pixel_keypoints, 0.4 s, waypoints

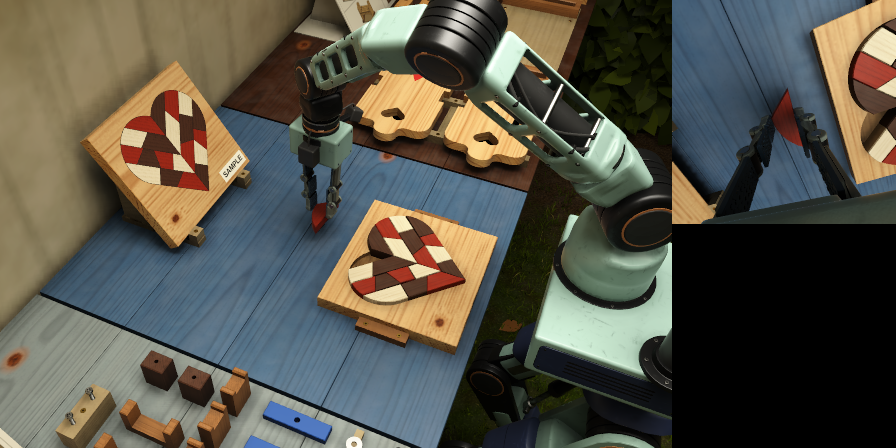R -28 -40 1259, -1 70 71, 86 37 -35, 31. Base. Camera 1735, 1 -70 -71

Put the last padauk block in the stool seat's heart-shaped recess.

R522427435513491444526514435 B500500500
